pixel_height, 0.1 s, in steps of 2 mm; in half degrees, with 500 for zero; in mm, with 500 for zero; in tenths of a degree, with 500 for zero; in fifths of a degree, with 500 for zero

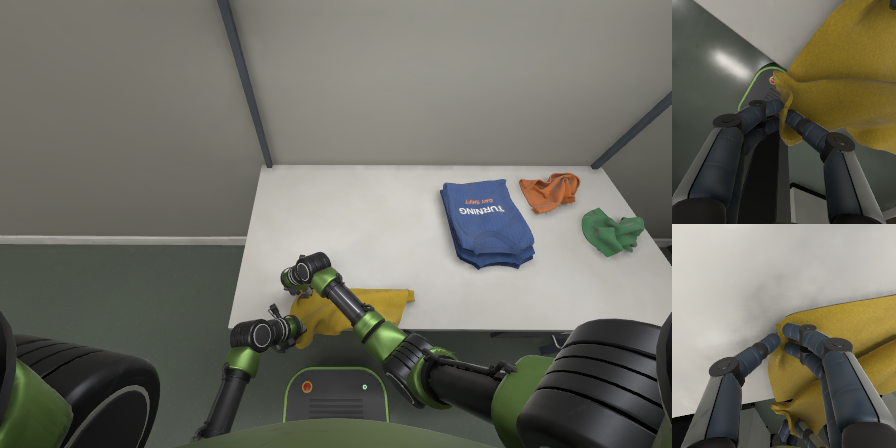R -119 921 312, 5 100 0, 99 -5 -13, 3, tips 0 -13 146, 12 7 147, -12 7 147. L -134 903 160, 0 100 0, 87 0 50, 0, tips 0 8 145, 12 -9 147, -12 -9 147. Base. Head 0 57. Camera 1740, 0 84 54, 100 0 0

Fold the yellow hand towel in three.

R301292408500500500497t500529484i500480489m500479489 L291337419500500500499t500470482i500524487m500524487 B500500500
